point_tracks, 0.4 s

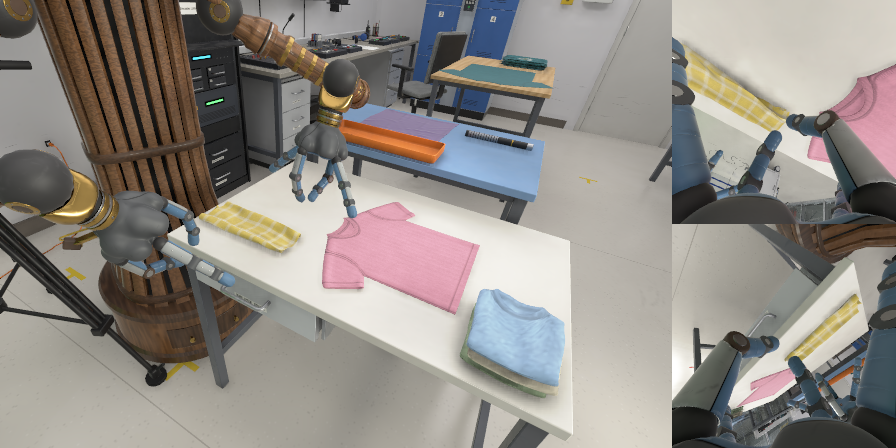R -306 52 688, 30 38 88, 50 -85 19, 26, tips 0 -23 179, 146 0 158, 0 23 179, -146 0 158. L -72 -73 859, -30 90 33, 64 -7 77, 17, tips 0 18 179, 146 0 157, 0 -18 179, -146 0 157. Base. Camera 1231, 6 -82 -57
0: (134.8, 226.9, 0.583)
1: (176.4, 258.6, 0.684)
2: (189.7, 239.0, 0.692)
3: (0.000, -0.023, 0.179)
4: (0.146, 0.000, 0.158)
5: (0.000, 0.023, 0.179)
6: (-0.146, 0.000, 0.158)
10: (319.7, 147.8, 0.820)
11: (311.2, 194.0, 0.873)
12: (301.0, 194.1, 0.845)
13: (0.000, 0.018, 0.179)
14: (0.146, 0.000, 0.157)
15: (0.000, -0.018, 0.179)
16: (-0.146, 0.000, 0.157)
base: (0.000, 0.000, 0.000)

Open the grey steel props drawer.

0: (136.1, 275.2, 0.573)
1: (186.5, 286.4, 0.683)
2: (195.3, 265.1, 0.683)
10: (319.7, 147.7, 0.820)
11: (311.3, 194.0, 0.873)
12: (300.9, 194.0, 0.845)
